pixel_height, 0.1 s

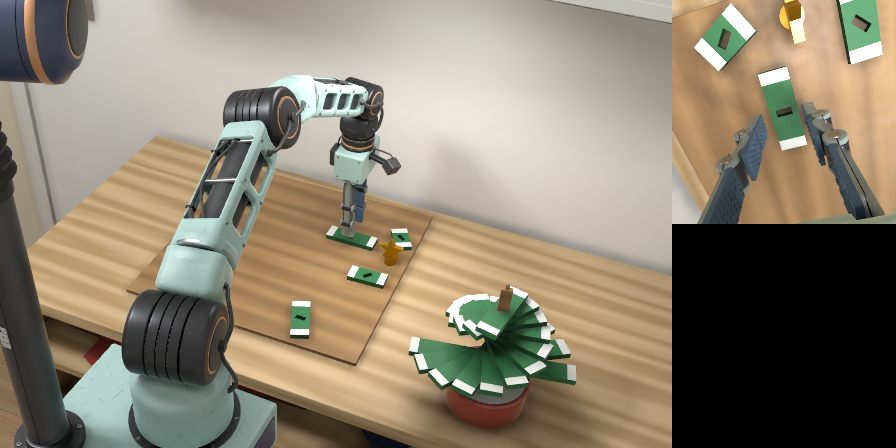R 76 1043 1359, 0 100 0, -38 0 -93, 43. Base. Camera 1105, 2 61 79, 100 -4 0

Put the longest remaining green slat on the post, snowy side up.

R352219062500500500500 B500500500
